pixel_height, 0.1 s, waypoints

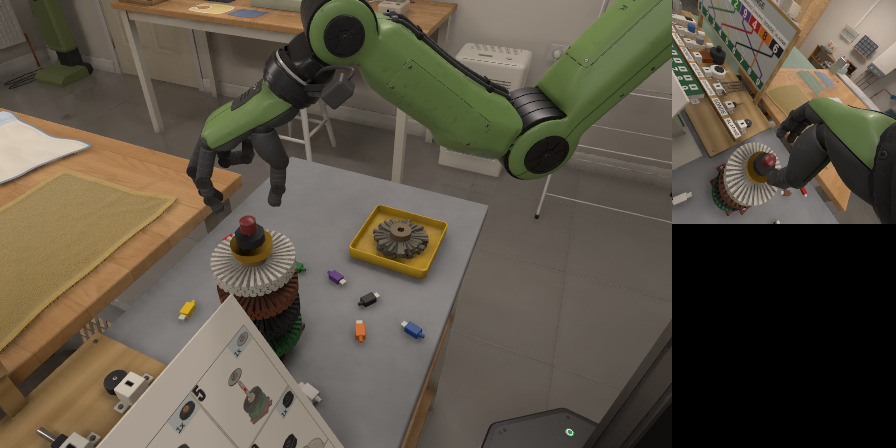R -112 316 442, -5 100 -1, -100 -5 -5, 52, tips 15 12 125, 27 77 126, 6 81 126, -10 40 62. Camera 594, -1 63 78, 100 1 0

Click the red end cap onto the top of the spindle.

R269157304496516516518t500492500i498512500m500509500r500500504
